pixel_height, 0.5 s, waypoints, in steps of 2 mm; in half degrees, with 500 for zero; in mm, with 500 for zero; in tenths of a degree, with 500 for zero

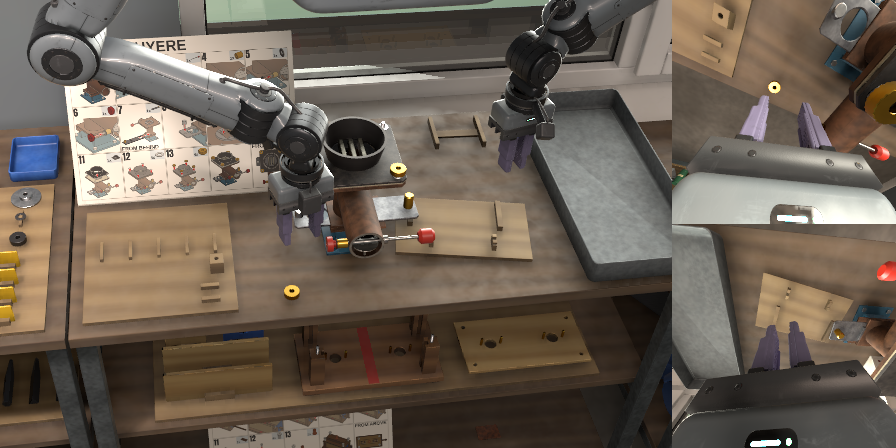R 345 1077 1290, 0 100 0, -91 0 -41, 18. L -16 1136 1164, -1 100 0, 91 0 42, 43. Base. Camera 2075, 3 69 72, 100 -4 0

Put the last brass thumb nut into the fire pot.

R511159499 L291276426500472499500 B500500500
